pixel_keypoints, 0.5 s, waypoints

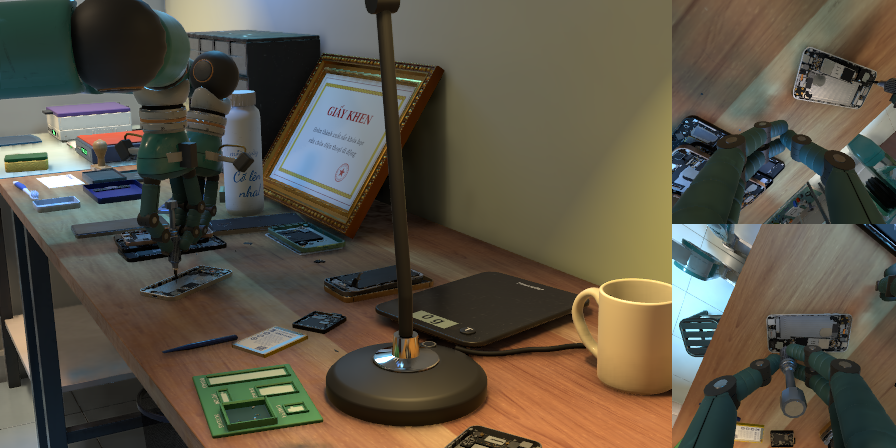R -216 22 1221, 2 97 24, 49 -22 84, 4, tips 0 -11 145, 12 11 146, -12 11 146. L -221 12 1366, -18 98 1, -34 -6 -94, 0, tips 0 4 145, 12 -4 146, -12 -5 146. Base. Camera 391, -2 -97 -25

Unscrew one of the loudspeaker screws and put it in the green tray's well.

R330389501329523510344522493t500520490i500484493m500482492 Lt500498499i500502499m500501500 B500500500
